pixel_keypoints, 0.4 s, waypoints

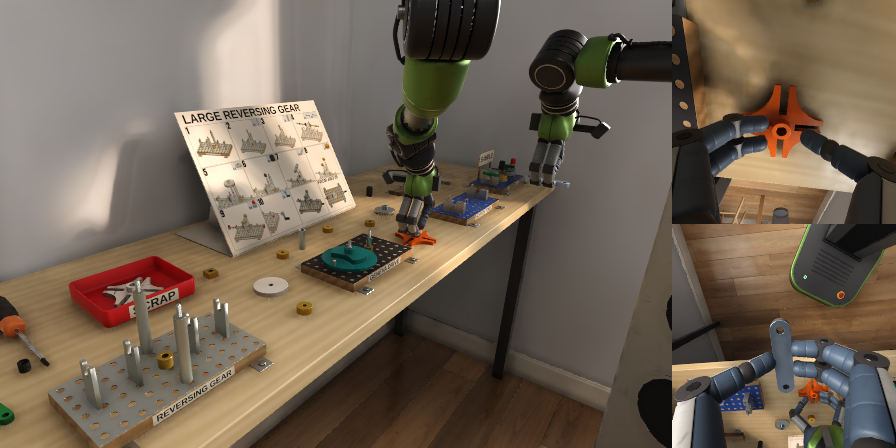R 402 -74 866, -2 94 35, -61 26 -75, 13, tips 0 -16 129, 12 15 130, -12 14 130. L 177 18 995, -2 94 35, 55 -28 79, 31, tips 0 25 129, 12 -23 131, -12 -23 131. Base. Camera 1177, 2 -94 -35

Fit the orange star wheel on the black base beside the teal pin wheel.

R719347500708439495706443506t500506497i500495498m500494497 L582437503582511500574520506t500500500i500500500m500500500 B500500500
